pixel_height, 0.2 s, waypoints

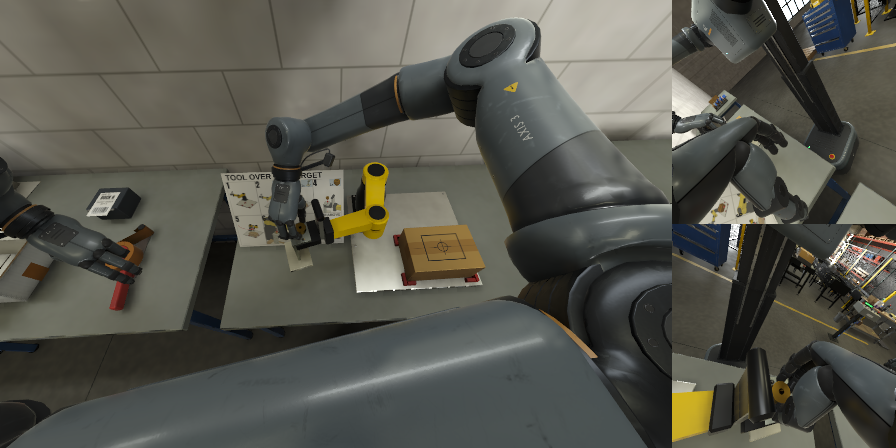R -96 495 300, 11 99 4, -32 8 -94, 25, tips 16 25 124, 26 69 125, 6 64 124, -13 42 57. L -488 470 177, 1 100 -1, -95 2 31, 77, tips 17 0 124, 28 -93 125, 6 -93 125, -13 -41 66. Base. Head -13 58. Camera 823, 0 85 53, 100 0 0

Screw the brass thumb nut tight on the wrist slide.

R298226328493444497506t501498500i500502499m500506500r500499505 L113268353500500500499t500500500i500499500m500500500r500500499 B500500500
